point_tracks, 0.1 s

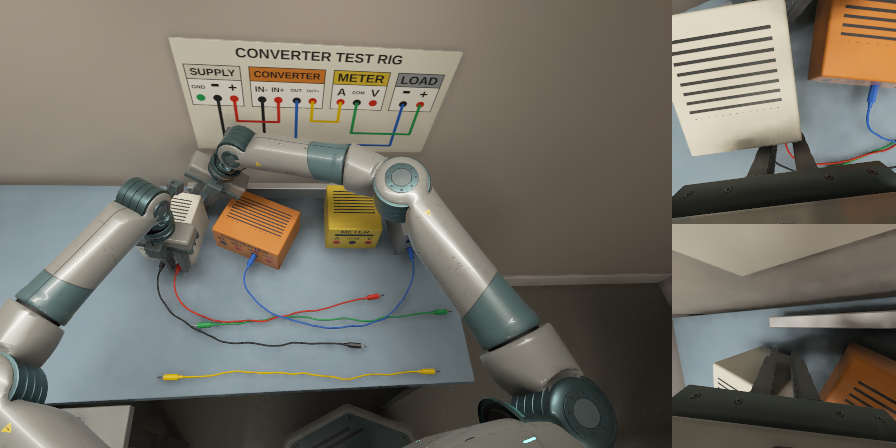R -344 -51 1018, -57 40 72, 81 40 42, 23. L -361 93 938, -10 51 86, 99 16 2, 23. Base. Camera 931, 10 -51 -85
0: (213.4, 179.4, 0.931)
1: (187.7, 198.8, 1.008)
2: (204.4, 206.1, 1.027)
10: (163.5, 238.8, 0.835)
11: (186.6, 265.3, 0.938)
12: (167.8, 262.3, 0.937)
base: (0.000, 0.000, 0.000)

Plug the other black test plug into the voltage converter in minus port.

0: (213.6, 178.0, 0.927)
1: (187.8, 197.5, 1.004)
2: (204.6, 204.9, 1.023)
10: (163.7, 237.8, 0.830)
11: (186.7, 264.7, 0.933)
12: (167.8, 261.6, 0.932)
